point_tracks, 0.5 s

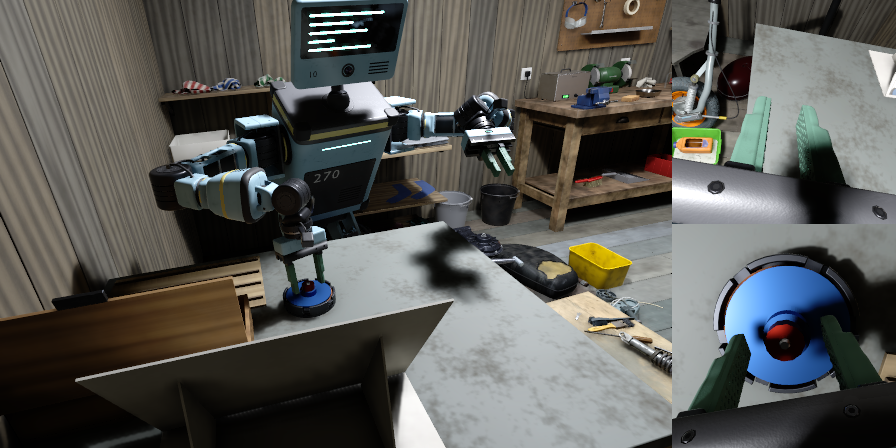R -65 136 922, 15 94 30, -83 29 -47, 57. L 383 -124 912, 13 79 -60, -99 10 -9, 22. Base. Camera 558, -7 -91 -42
0: (297.8, 233.5, 0.886)
1: (321.2, 275.9, 0.940)
2: (292.4, 287.7, 0.904)
10: (482.9, 134.7, 0.984)
11: (492.9, 169.7, 0.910)
12: (510.4, 168.1, 0.914)
base: (0.000, 0.000, 0.000)

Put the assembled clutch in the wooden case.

0: (298.2, 237.1, 0.889)
1: (321.5, 279.1, 0.944)
2: (292.8, 291.0, 0.908)
10: (483.0, 134.8, 0.984)
11: (493.0, 169.8, 0.910)
12: (510.5, 168.2, 0.914)
